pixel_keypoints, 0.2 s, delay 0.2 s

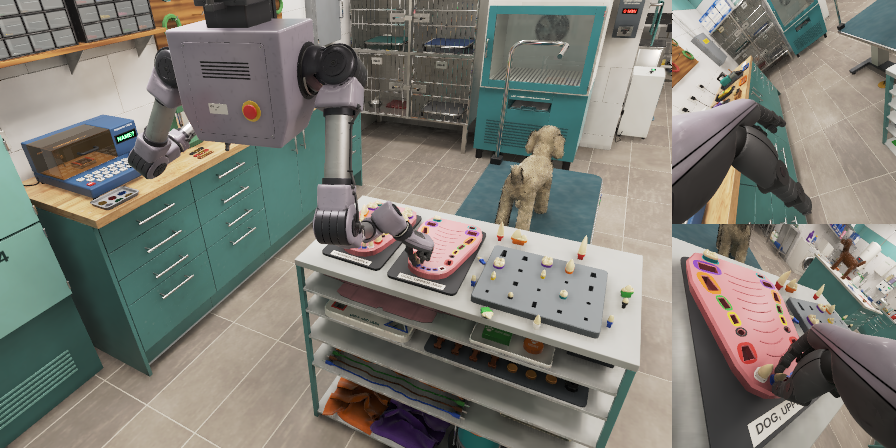R 263 119 1460, 6 84 53, 98 -15 12, 3, tips 15 34 125, 21 58 126, 5 45 62, -12 43 56, -28 40 51. L -384 -313 1758, 5 85 52, -36 50 -79, 96, tips 15 12 123, 26 -105 124, 5 -106 125, -16 -106 122, -40 -102 103. Base. Camera 922, -5 -85 -52

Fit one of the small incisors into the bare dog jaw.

R582507500577556500586554501t501493500i501508500m500499503r500499503l500499502 L394331500
